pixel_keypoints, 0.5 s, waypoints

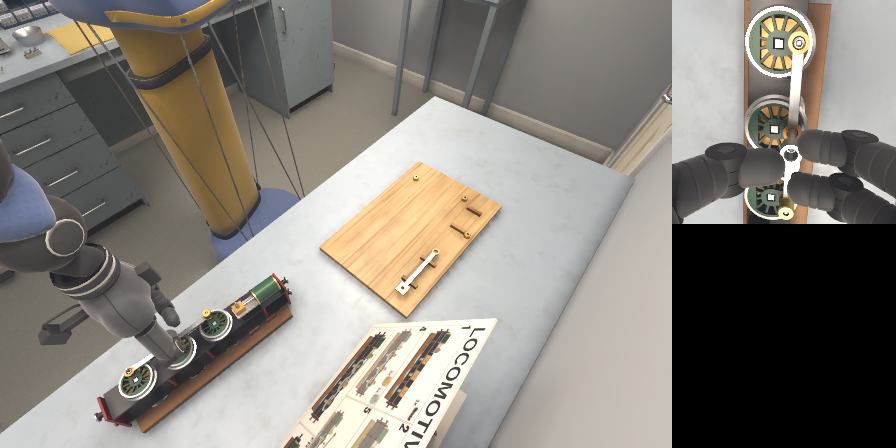R -260 174 528, 11 63 77, -65 -55 53, 4, tips 0 -11 158, 15 17 160, -15 13 158. Camera 633, -3 -61 -79

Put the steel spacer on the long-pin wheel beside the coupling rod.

R294618522339675520335661515t500504498i500495498m500500500
